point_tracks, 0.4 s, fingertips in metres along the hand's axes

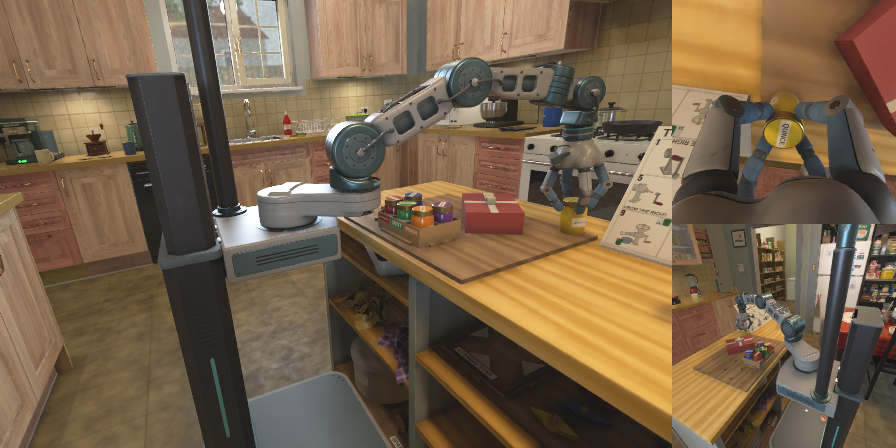R 593 -51 890, 16 93 32, 22 -35 91, 45, tips 0 -32 157, 32 0 157, 0 32 157, -33 0 157. Base. Camera 365, -6 -95 -32
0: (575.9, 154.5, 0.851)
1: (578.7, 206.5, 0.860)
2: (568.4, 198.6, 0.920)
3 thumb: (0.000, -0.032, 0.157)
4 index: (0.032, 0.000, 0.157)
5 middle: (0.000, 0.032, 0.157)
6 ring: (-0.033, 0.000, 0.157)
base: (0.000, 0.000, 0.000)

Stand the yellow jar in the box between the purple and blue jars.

0: (558.6, 130.2, 0.844)
1: (560.6, 182.2, 0.860)
2: (553.5, 177.2, 0.906)
3 thumb: (0.000, -0.018, 0.151)
4 index: (0.009, 0.000, 0.147)
5 middle: (0.000, 0.008, 0.146)
6 ring: (-0.011, 0.000, 0.147)
